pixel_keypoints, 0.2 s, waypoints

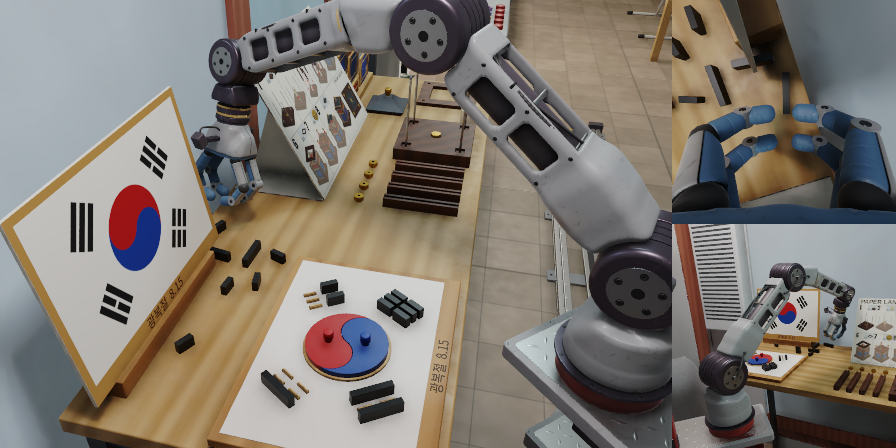R -204 -41 1135, -16 93 34, -84 -31 45, 16, tips 18 -16 130, 18 16 131, -18 16 130, -18 -16 131. Base. Camera 666, 0 -82 -57

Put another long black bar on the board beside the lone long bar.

R394392511393488512381481510t500500500i500500500m500500500r500500500 B500500500
